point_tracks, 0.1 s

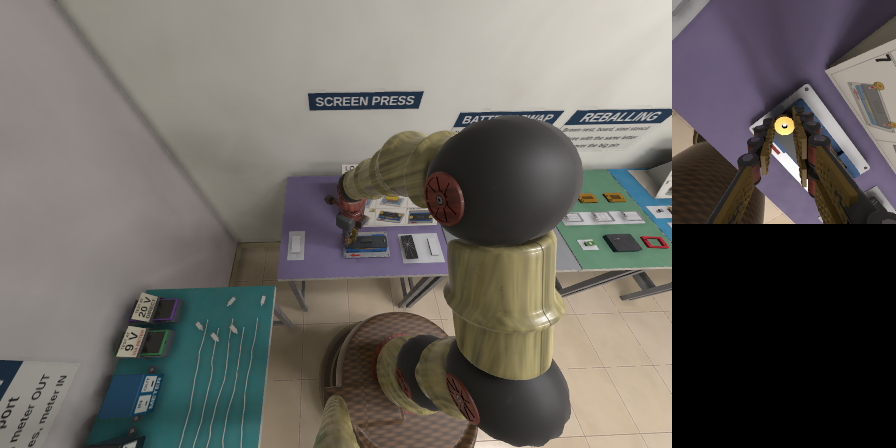R 44 53 841, 0 54 84, 56 -70 45, 21. Camera 1505, 0 -53 -85
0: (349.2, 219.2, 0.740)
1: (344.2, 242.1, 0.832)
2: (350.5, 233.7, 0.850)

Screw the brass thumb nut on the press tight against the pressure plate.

0: (349.0, 219.2, 0.739)
1: (343.9, 240.2, 0.835)
2: (351.0, 235.1, 0.846)
